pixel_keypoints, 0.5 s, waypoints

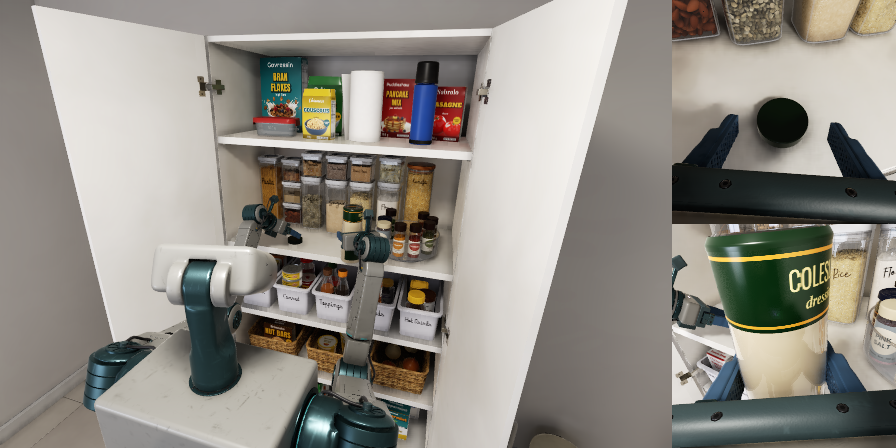R 46 33 1137, -28 -17 94, 96 -7 28, 63. L -188 35 1394, 47 33 82, 80 23 -55, 86. Camera 1903, 2 -94 -35

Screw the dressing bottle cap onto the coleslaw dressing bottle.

R526525499502515500523512498 L440505527467523525449514525
